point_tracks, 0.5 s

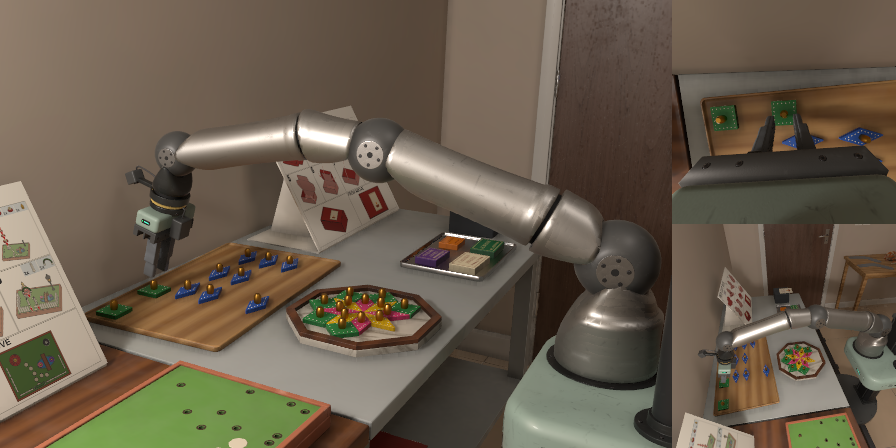R -328 78 1379, -25 89 38, 43 -25 87, 26. Camera 526, 1 -96 -28
0: (166.7, 206.6, 1.333)
1: (147.5, 269.2, 1.359)
2: (163.6, 261.7, 1.399)

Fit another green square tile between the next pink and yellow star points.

0: (163.5, 209.0, 1.337)
1: (144.1, 271.1, 1.364)
2: (160.6, 263.6, 1.403)
